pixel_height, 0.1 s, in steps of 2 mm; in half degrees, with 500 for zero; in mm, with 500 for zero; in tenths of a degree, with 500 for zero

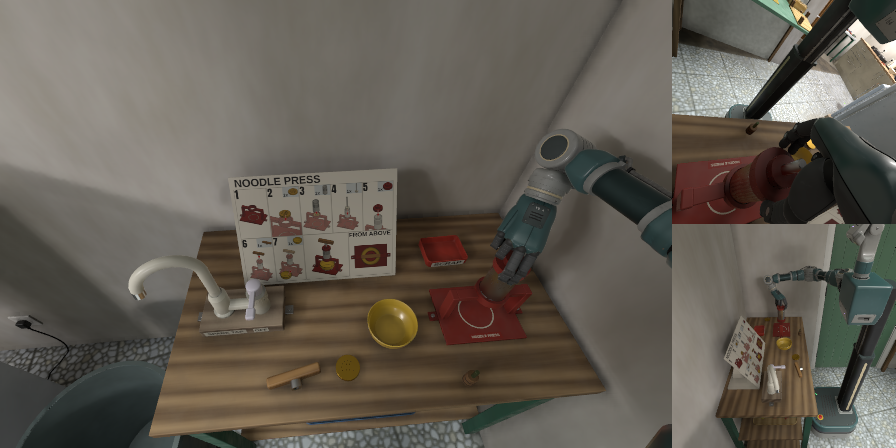R 353 510 347, -1 100 1, -54 0 -84, 67, tips 16 6 124, 24 88 126, 6 88 125, -10 40 66, -22 39 59. Base. Camera 1542, 0 75 66, 100 0 0

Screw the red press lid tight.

R511262516500490498495t500501500i500496500m500495500r500500500l501500500 B500500500
